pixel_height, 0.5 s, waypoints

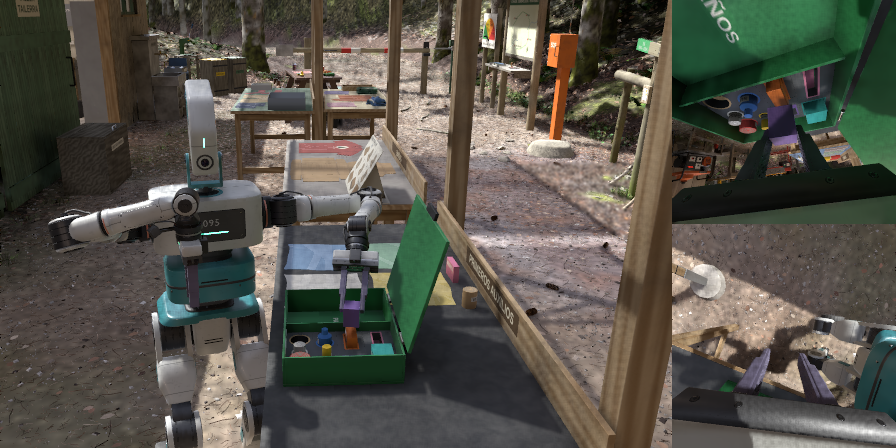R -367 706 1448, -1 100 0, -33 0 94, 51. L 48 767 1514, -9 65 -76, 99 0 -11, 43. Base. Camera 903, 0 33 94, 100 -1 0

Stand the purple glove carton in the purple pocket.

R192296197500501499500 L352325125499482500498 B500500500
